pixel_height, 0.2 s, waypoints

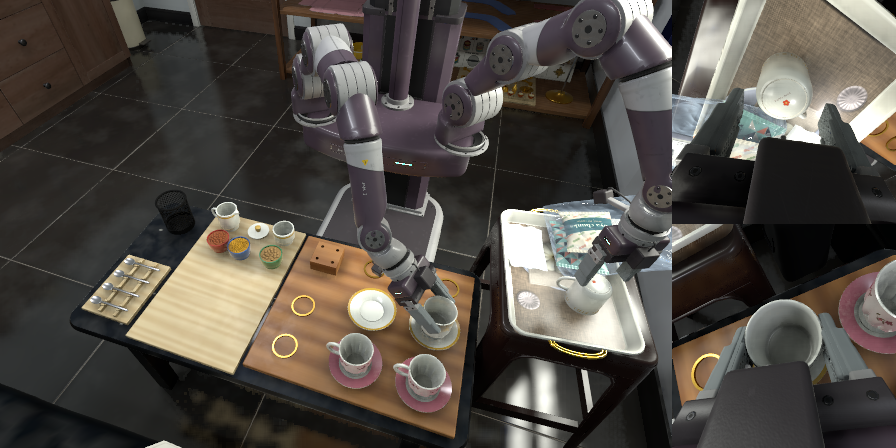R 207 731 431, 62 67 -40, -54 0 -84, 68. L 515 638 460, 0 100 0, -99 0 -12, 78. Base. Camera 822, -1 73 69, 100 1 0

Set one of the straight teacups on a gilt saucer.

R438316074500500499486 L597280161500500500500 B500500500
